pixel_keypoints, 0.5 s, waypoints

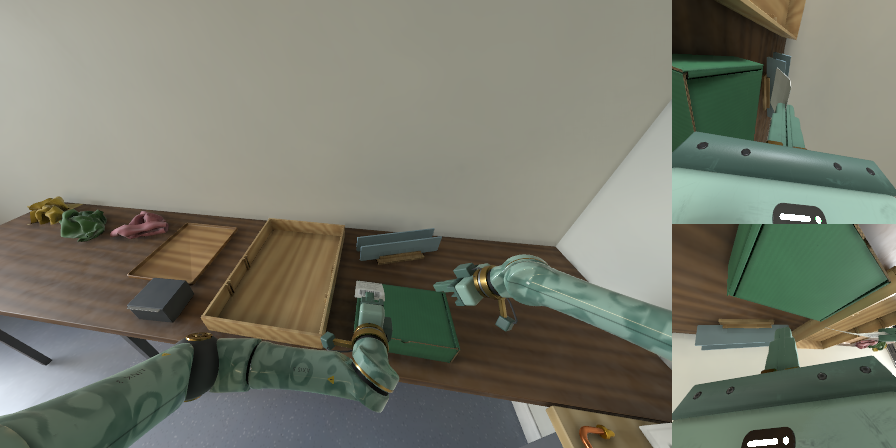R 277 167 596, -38 31 87, -80 36 -48, 0. L 84 187 565, 14 -31 94, 6 -95 -32, 0. Base. Head 8 37. Camera 671, 0 -80 -60

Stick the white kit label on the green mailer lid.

R645587500 L577660509570601507568611507 B500500500
